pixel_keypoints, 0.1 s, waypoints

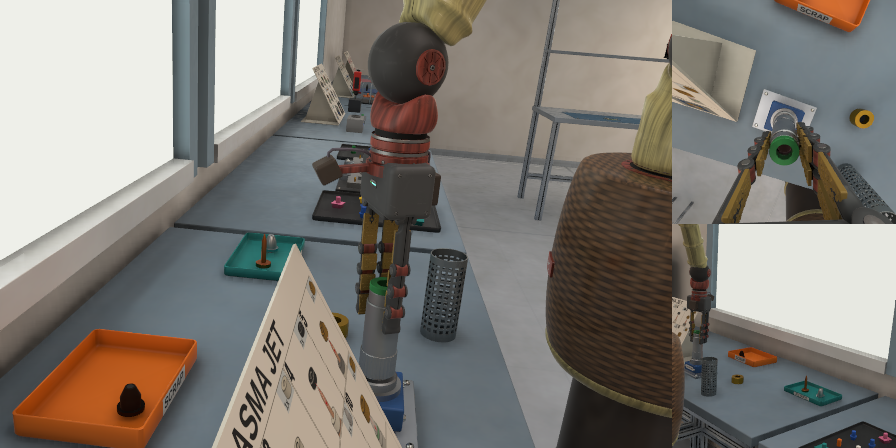R 56 97 701, -7 95 32, -29 -32 90, 40. Camera 460, 8 -95 -31

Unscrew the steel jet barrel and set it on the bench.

R556476500557641493535601507
